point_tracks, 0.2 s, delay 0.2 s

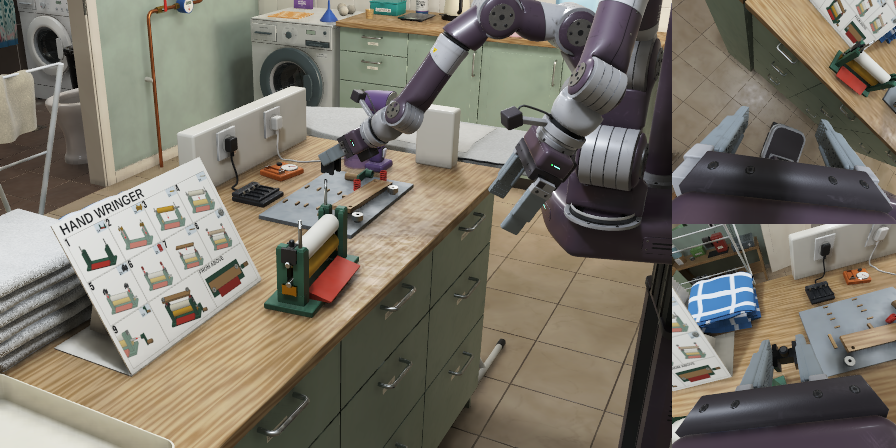R -12 -154 1831, -69 32 65, 56 -33 76, 33. L 261 -28 1238, -47 74 48, -1 -55 84, 94. Base. Camera 836, 0 -92 -40
0: (367.7, 134.1, 1.753)
1: (323.1, 158.1, 1.811)
2: (336.3, 151.8, 1.851)
10: (552.1, 143.0, 1.181)
11: (498.3, 185.9, 1.286)
12: (512.5, 225.3, 1.191)
base: (0.000, 0.000, 0.000)

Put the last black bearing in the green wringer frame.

0: (377.3, 135.8, 1.709)
1: (329.8, 162.9, 1.752)
2: (337.2, 156.9, 1.788)
10: (552.7, 142.9, 1.181)
11: (498.8, 185.8, 1.286)
12: (512.9, 225.1, 1.190)
